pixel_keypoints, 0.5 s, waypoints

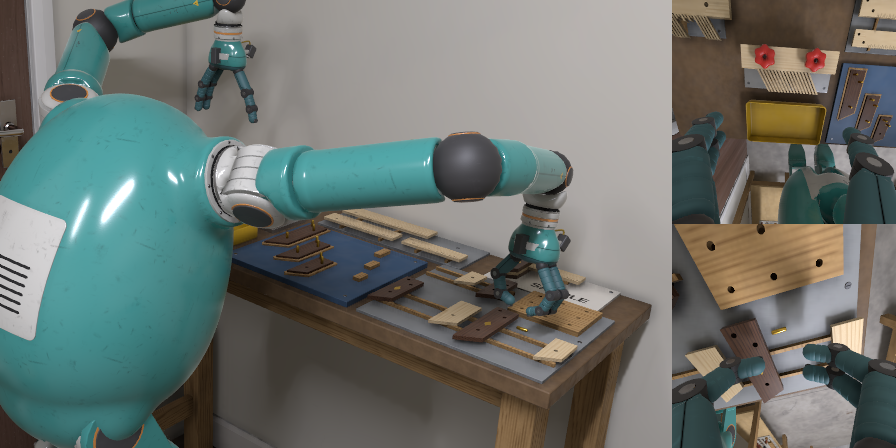R 308 144 1426, -15 97 20, 63 25 -73, 36, tips 0 -27 129, 12 26 130, -12 26 130. L -231 -242 1817, -6 94 34, 79 25 -56, 126, tips 0 75 145, 12 -74 147, -12 -74 147. Base. Camera 640, 5 -94 -34

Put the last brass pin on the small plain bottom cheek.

R698525502677621504691636502t500505499i500497499m500497499 L392243500416338500367319500 B500500500
